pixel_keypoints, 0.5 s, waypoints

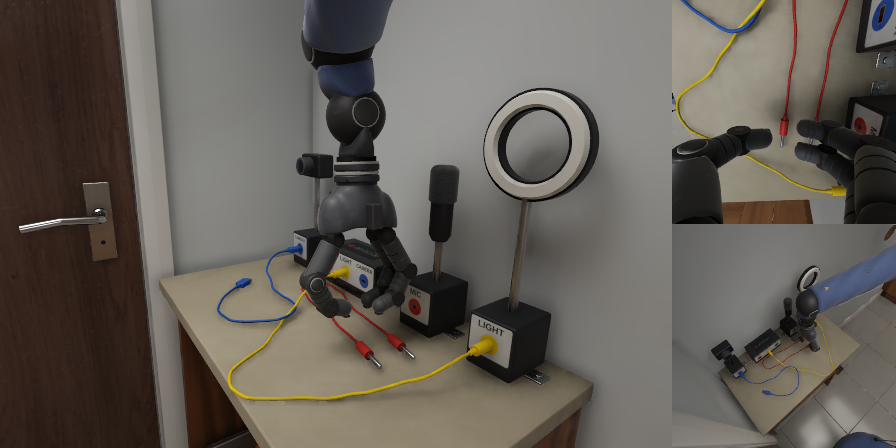R 32 121 546, 3 99 15, 89 -9 45, 27, tips 0 -25 158, 15 24 160, -15 24 160. Base. Camera 304, 2 -97 -23

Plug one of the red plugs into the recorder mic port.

R521562516510690518536680514t500500500i500500500m500500500 B500500500
